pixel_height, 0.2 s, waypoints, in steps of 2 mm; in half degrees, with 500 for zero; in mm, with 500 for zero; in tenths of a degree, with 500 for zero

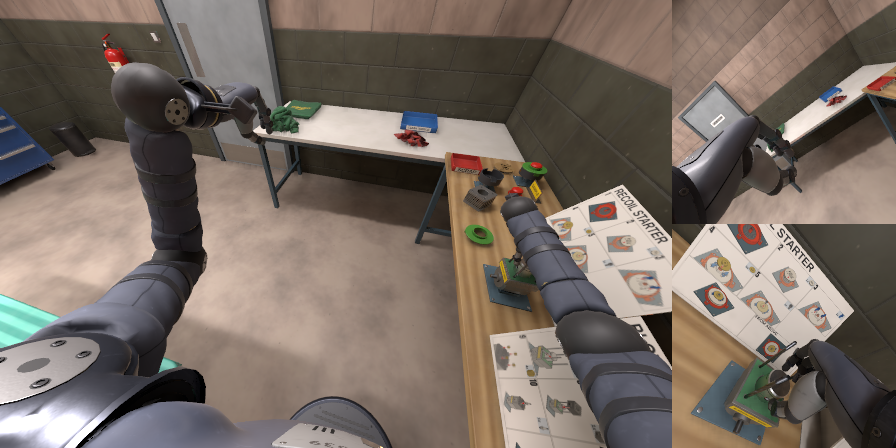R 578 564 374, 10 99 -10, 95 -12 -28, 30, tips 15 15 124, 15 78 126, 6 43 74, -10 40 65, -22 39 57. L -154 210 472, 14 87 48, -24 50 -83, 17, tips 15 -27 123, 23 -54 125, 5 -66 125, -10 -41 61, -22 -40 55. Base. Camera 1555, 0 72 69, 100 0 0

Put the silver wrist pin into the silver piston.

R535258508500500500499t500500500i500500500m500500500r500500501l501500502 L263130672500500500501t500499500r500500499l500500500 B500500500
